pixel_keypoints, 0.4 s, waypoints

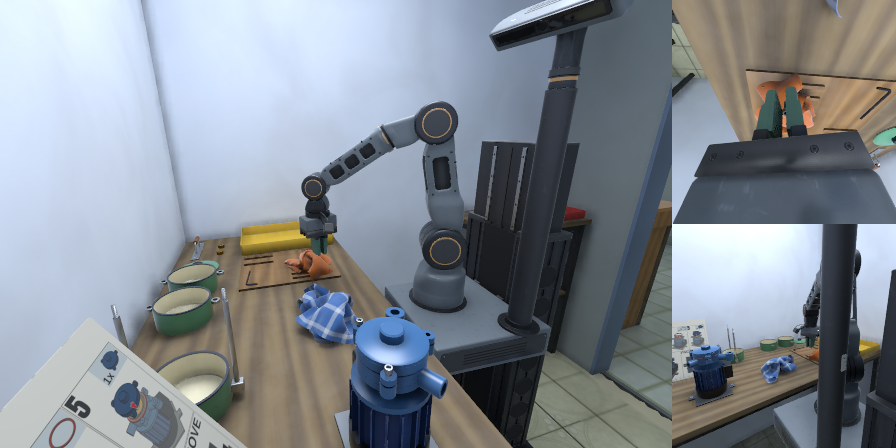R -49 74 884, 3 95 30, -87 17 -46, 9. Base. Camera 445, -2 -95 -30

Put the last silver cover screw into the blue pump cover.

R485459311490529323484533318 B500500500
